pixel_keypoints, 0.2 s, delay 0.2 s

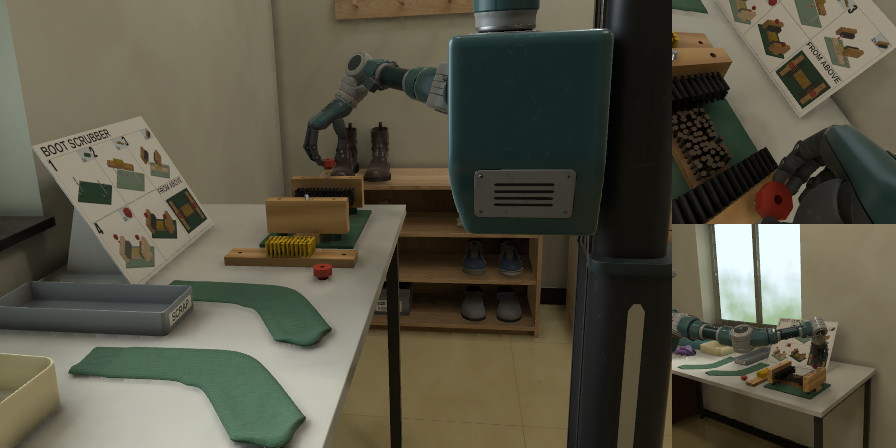R -20 -155 1532, 5 96 27, -96 12 -27, 28, tips 15 24 124, 21 68 125, 4 66 125, -12 62 121, -27 63 109. Base. Camera 1176, -5 -96 -27

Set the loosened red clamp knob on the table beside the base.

R500326523508401516496401530t502518496i499489497m500495499r500500500l500501500 B500500500
